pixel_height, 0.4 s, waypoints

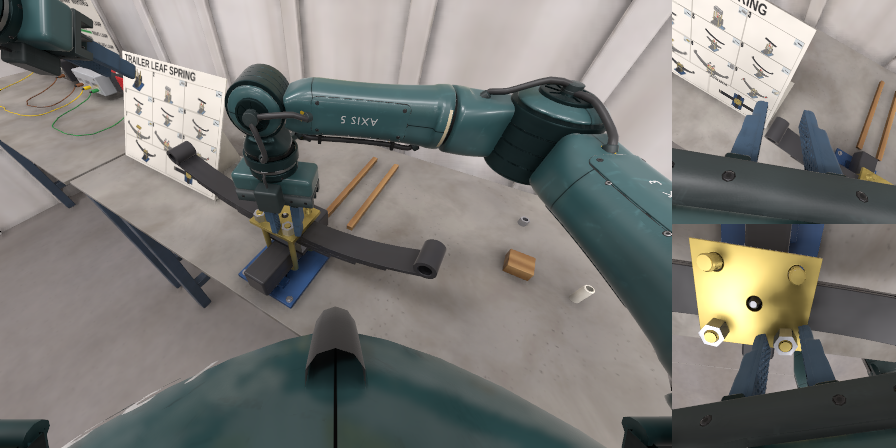R -84 331 292, 0 100 0, 99 0 -17, 29. L -335 132 435, 14 66 74, 98 0 -18, 32. Base. Head 0 48. Camera 483, 0 74 67, 100 0 0

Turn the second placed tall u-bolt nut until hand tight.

R287225152500392500500 L112067351 B500500500 E500499
